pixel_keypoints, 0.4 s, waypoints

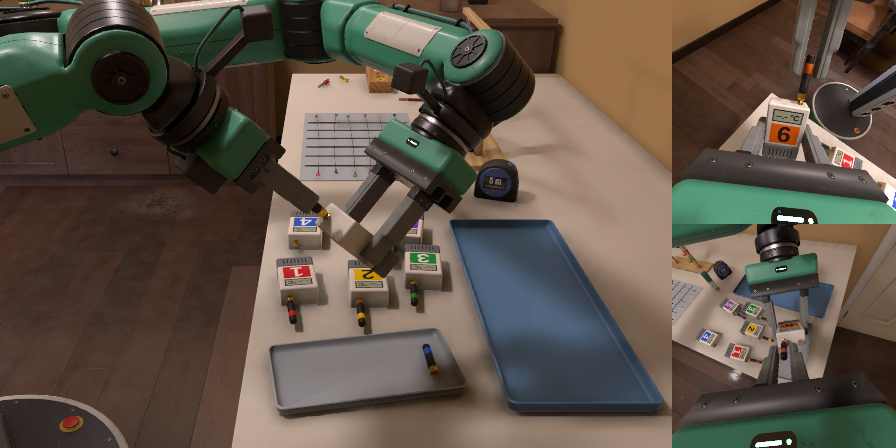R -37 -29 643, 61 47 63, 50 39 -77, 16. L 24 14 687, -63 78 2, -49 -41 77, 49. Camera 506, 0 -89 -46

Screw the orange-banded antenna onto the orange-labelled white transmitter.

R368348500446466492475440510 L596381500508502495537538506
